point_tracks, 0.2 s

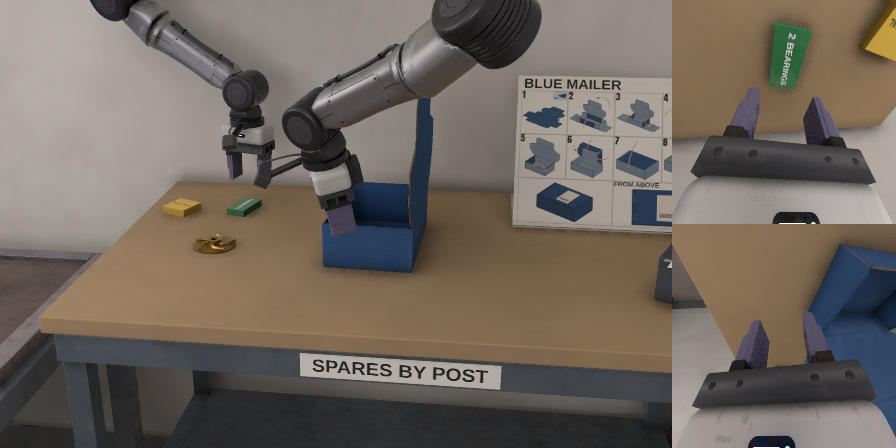R 6 -11 1372, 22 82 53, -16 -50 85, 44. L -178 -105 1814, 1 93 36, -90 -15 40, 56. Base. Camera 622, -1 -93 -36
0: (321.9, 149.4, 1.308)
1: (342.6, 226.4, 1.344)
2: (335.7, 206.2, 1.399)
10: (246.1, 115.3, 1.770)
11: (233.1, 169.8, 1.829)
12: (264.9, 174.4, 1.798)
base: (0.000, 0.000, 0.000)

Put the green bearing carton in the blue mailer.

0: (321.9, 149.4, 1.308)
1: (342.7, 226.4, 1.344)
2: (335.7, 206.2, 1.399)
10: (244.5, 121.8, 1.765)
11: (231.5, 176.3, 1.824)
12: (263.4, 181.0, 1.794)
